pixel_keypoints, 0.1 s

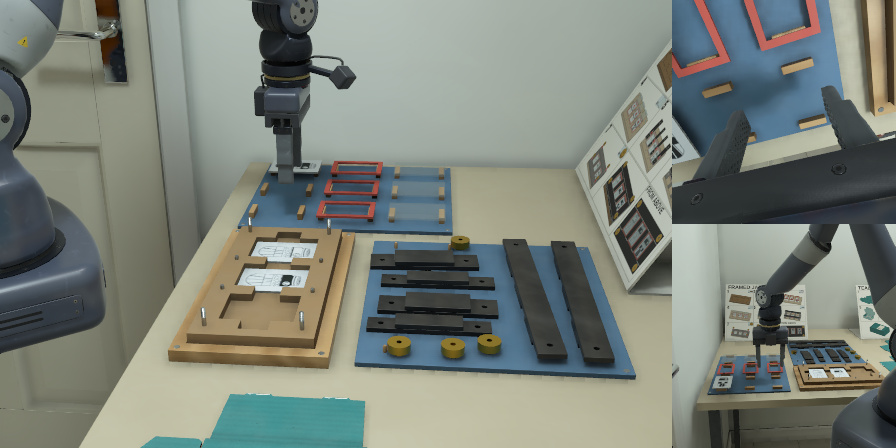R -66 -82 1225, 1 92 39, -11 39 -92, 65. Base. Camera 480, -2 -92 -40

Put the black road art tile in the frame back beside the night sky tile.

R453277542459382540451409543 B500500500
